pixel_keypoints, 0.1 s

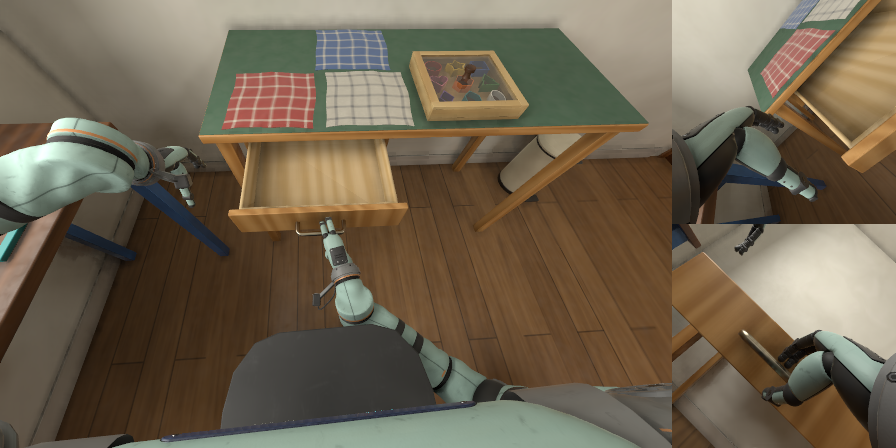R -25 23 598, -22 -37 90, -16 -90 -41, 40, tips 12 13 105, 18 66 105, 3 66 105. L -292 -86 482, -2 45 89, 9 89 -45, 81, tips 13 10 103, 18 -89 104, 3 -90 105. Base. Head -5 50. Camera 1255, 2 -45 -89

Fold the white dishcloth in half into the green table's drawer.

R500548486491531491487495485t500499500i500500500m500500500 L321369499355465502364410496t500495501i500506501m500506500 B500500500
